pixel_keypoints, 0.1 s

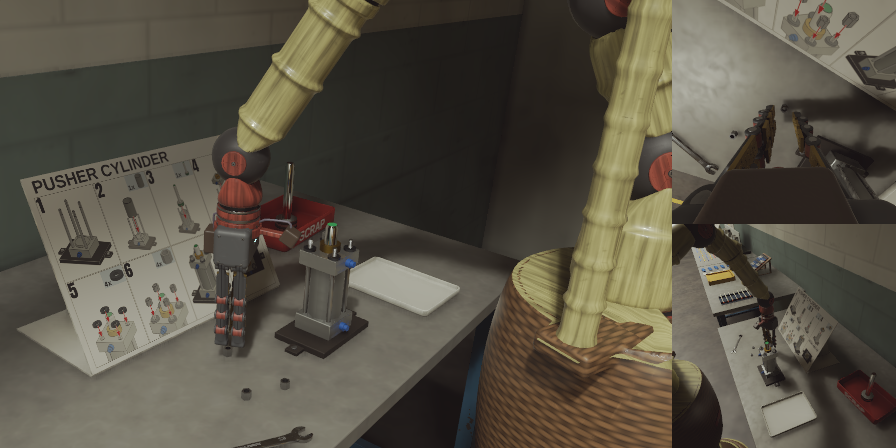R -159 160 1156, -9 92 37, 10 -36 93, 28. Base. Camera 641, 9 -92 -37

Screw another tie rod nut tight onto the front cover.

R401552501396666504399645499 B500500500
